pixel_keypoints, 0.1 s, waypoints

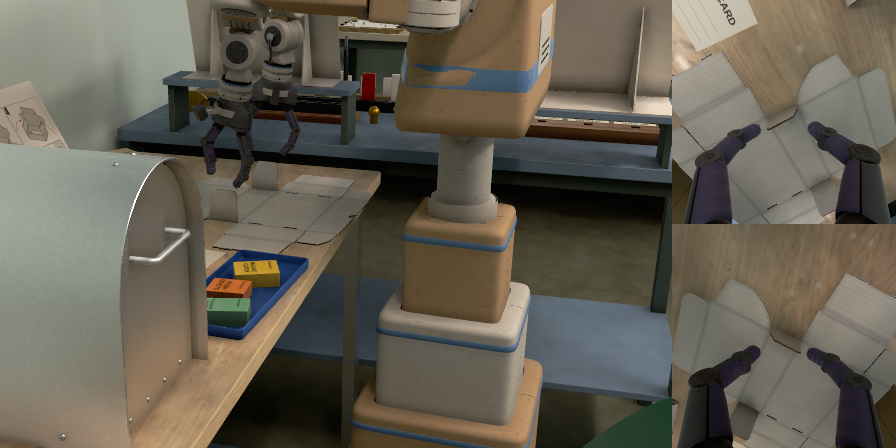R -142 -160 1909, -15 91 39, 98 10 15, 54, tips 0 -36 146, 0 35 147. L -208 -93 1714, -17 92 35, -73 -35 58, 55, tips 0 36 146, 0 -35 147. Base. Camera 580, 2 -94 -33

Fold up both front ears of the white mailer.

R463309496435386501472389507t500500500i500500500 L421344490393426487418448479t500500500i500499500
